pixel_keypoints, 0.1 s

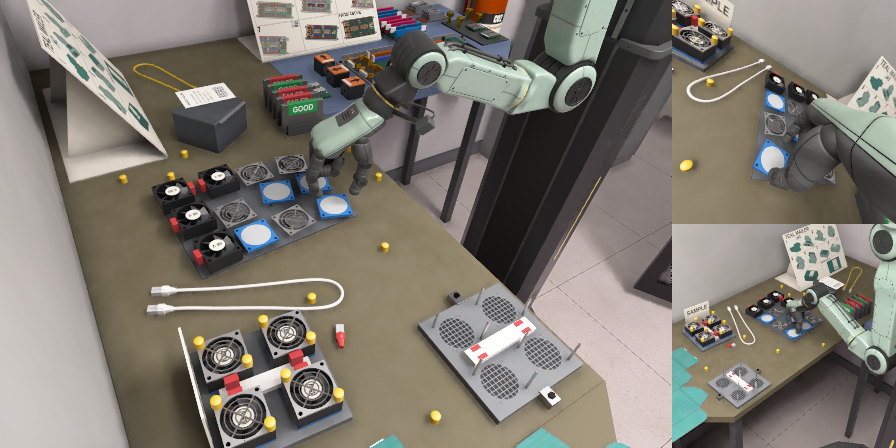R 1 -65 847, -5 73 69, -98 10 -18, 30, tips 19 22 149, 20 90 150, 7 52 89, -13 48 80. Base. Camera 594, 5 -72 -69

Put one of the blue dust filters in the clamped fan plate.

R502367505511448504487452505t500500500i499500500m500500499r500500499
